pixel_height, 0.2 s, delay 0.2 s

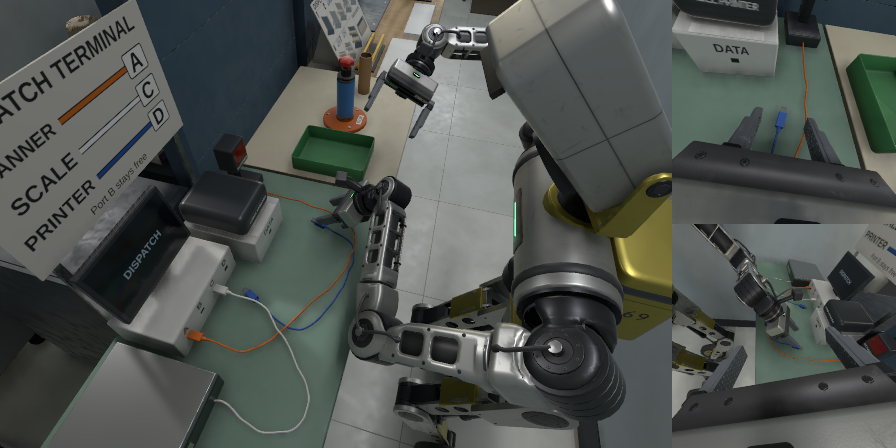R 129 511 711, -46 49 -74, -87 -42 26, 110. L -16 703 600, -65 67 35, 48 0 88, 59. Base. Camera 778, 0 78 62, 100 0 0

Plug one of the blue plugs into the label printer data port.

L323216044498508496472 B500500500
